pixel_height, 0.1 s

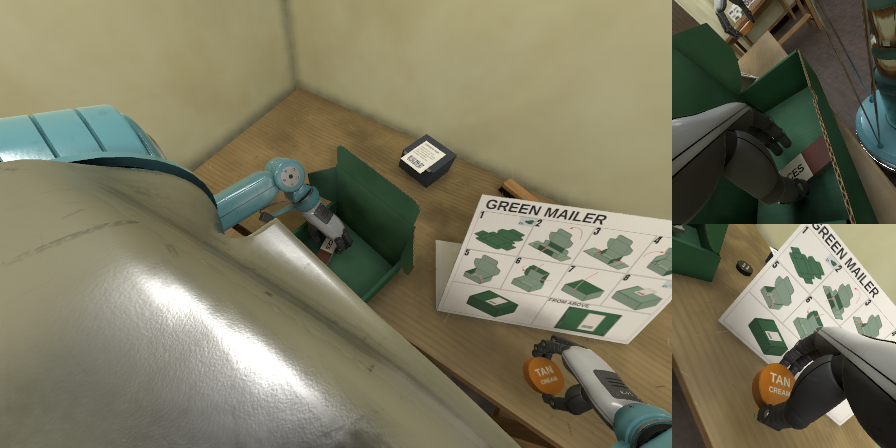R 363 530 8, 0 100 0, 18 0 98, 50, tips 15 13 125, 21 80 125, 4 78 125. L -20 616 303, 0 100 0, -89 0 45, 46, tips 15 -16 125, 22 -77 125, 4 -77 125. Base. Head 45 60. Camera 658, 0 86 51, 100 0 0

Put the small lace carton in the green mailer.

R545374127500500500486t501514498i500492499m500495499 L326234086500500500501t500500500i500500500 B500500500
